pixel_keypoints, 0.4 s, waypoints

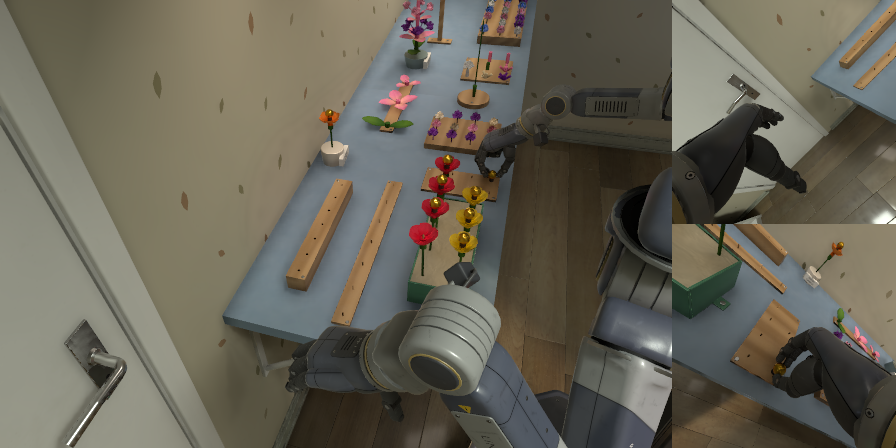R 403 -134 1322, 7 73 68, -95 -17 27, 17, tips 15 31 125, 23 64 125, 6 63 125, -10 40 64, -21 39 58. L 20 197 619, 7 73 68, 84 33 -43, 96, tips 15 12 123, 21 -106 124, 4 -106 125, -13 -107 122, -28 -104 102. Base. Camera 872, -6 -73 -69

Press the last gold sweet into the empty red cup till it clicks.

R663348481662410483650407481t500503499i500499500m500498499r500500500l500500500 L510656500558778500476710500
